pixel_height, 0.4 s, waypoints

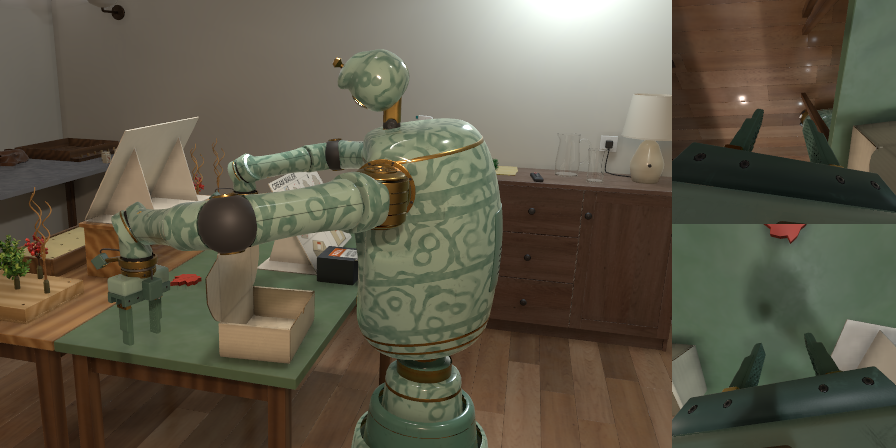R -238 528 1768, 1 100 1, -15 -1 99, 56. L -362 529 1179, 0 100 0, 53 0 85, 56. Base. Camera 646, 0 25 97, 100 -2 0

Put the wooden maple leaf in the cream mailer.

R246244117500500500500 L141331117500499501500 B506497501
